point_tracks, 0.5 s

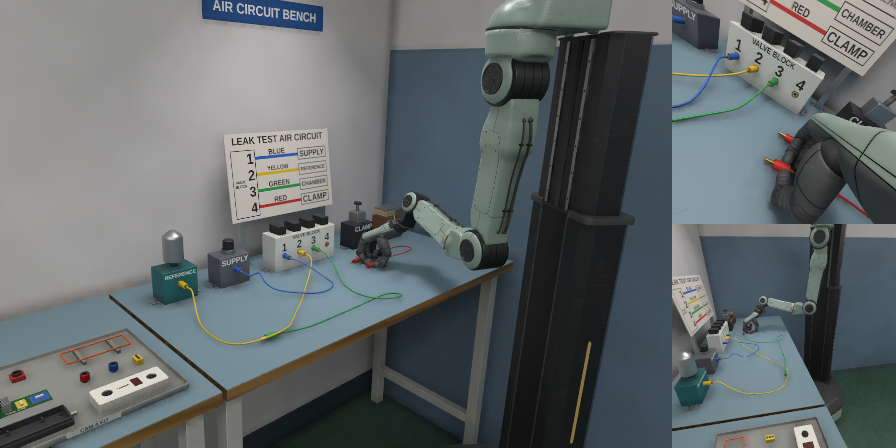R 115 142 1673, -12 98 17, -75 -20 63, 1, tips 22 40 128, 25 68 130, 8 52 88, -13 48 78. Base. Camera 1413, 3 -96 -28
0: (375.0, 230.7, 1.652)
1: (372.8, 267.4, 1.666)
2: (367.7, 265.8, 1.679)
3: (0.022, 0.040, 0.128)
4: (0.025, 0.068, 0.130)
5: (0.008, 0.052, 0.088)
6: (-0.013, 0.048, 0.078)
base: (0.000, 0.000, 0.000)

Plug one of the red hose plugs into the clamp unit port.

0: (375.0, 230.7, 1.652)
1: (372.6, 267.3, 1.666)
2: (367.8, 265.8, 1.679)
3: (0.027, 0.070, 0.110)
4: (0.031, 0.042, 0.111)
5: (0.008, 0.052, 0.080)
6: (-0.013, 0.049, 0.072)
